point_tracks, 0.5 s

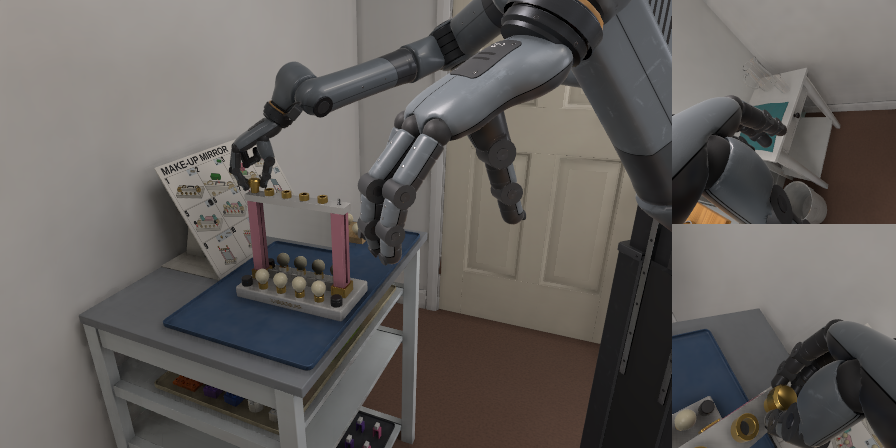R -171 -89 1045, 5 92 38, -100 6 -2, 17, tips 16 31 123, 25 65 125, 6 62 124, -13 42 57. L 85 -4 383, 4 92 38, 96 -14 24, 96, tips 17 13 122, 29 -106 123, 6 -107 125, -18 -107 121. Camera 1346, -4 -92 -38
0: (247.4, 124.2, 0.999)
1: (262.7, 180.4, 1.045)
2: (245.3, 181.4, 1.044)
3: (0.016, 0.031, 0.123)
4: (0.025, 0.065, 0.125)
5: (0.006, 0.062, 0.124)
6: (-0.013, 0.042, 0.057)
10: (452.9, 55.3, 0.337)
11: (510.2, 207.9, 0.397)
12: (374.7, 228.8, 0.369)
13: (0.017, 0.013, 0.122)
14: (0.029, -0.106, 0.123)
15: (0.006, -0.107, 0.125)
16: (-0.018, -0.107, 0.121)

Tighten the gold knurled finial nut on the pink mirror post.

0: (246.6, 124.4, 0.997)
1: (254.6, 182.4, 1.035)
2: (251.1, 179.7, 1.053)
3: (0.018, 0.036, 0.122)
4: (0.025, 0.060, 0.124)
5: (0.006, 0.061, 0.124)
10: (452.1, 56.0, 0.337)
11: (509.5, 208.8, 0.397)
12: (373.9, 229.8, 0.369)
